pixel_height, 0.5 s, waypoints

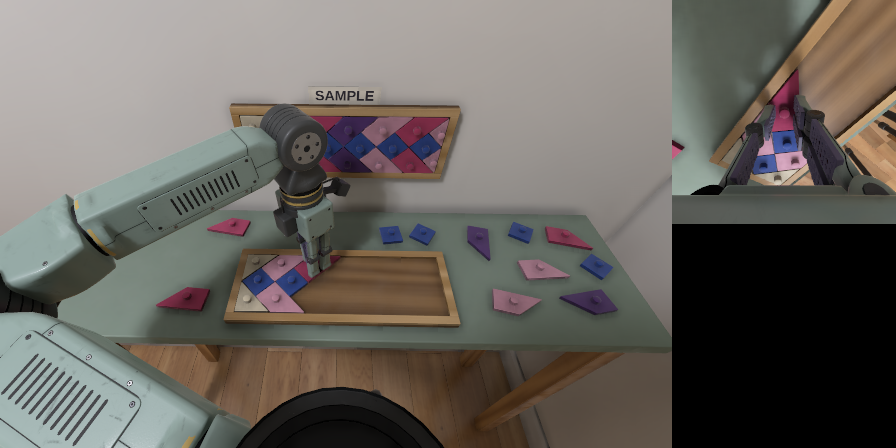R -42 475 350, 5 100 -5, 62 -7 -78, 24. Base. Camera 511, 0 74 67, 100 0 0

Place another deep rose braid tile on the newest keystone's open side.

R306251057501502500501
